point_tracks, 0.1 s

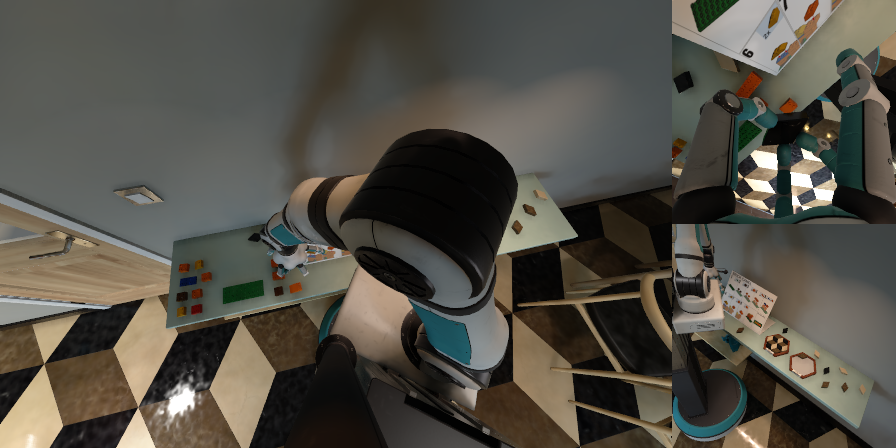R -135 123 753, -1 41 91, 3 91 -41, 32, tips 0 -26 132, 90 -29 145, 14 18 133, -14 19 133, -89 -29 145. Base. Camera 937, 0 -42 -91
0: (288.4, 248.5, 0.643)
1: (295.1, 252.1, 0.763)
2: (294.5, 267.2, 0.742)
3: (0.000, -0.026, 0.132)
4: (0.090, -0.029, 0.145)
5: (0.014, 0.018, 0.133)
6: (-0.014, 0.019, 0.133)
7: (-0.089, -0.029, 0.145)
base: (0.000, 0.000, 0.000)

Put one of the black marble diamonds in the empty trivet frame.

0: (306.6, 238.0, 0.629)
1: (312.2, 245.5, 0.745)
2: (309.4, 256.2, 0.730)
3: (0.000, -0.014, 0.125)
5: (0.007, 0.009, 0.126)
6: (-0.007, 0.009, 0.126)
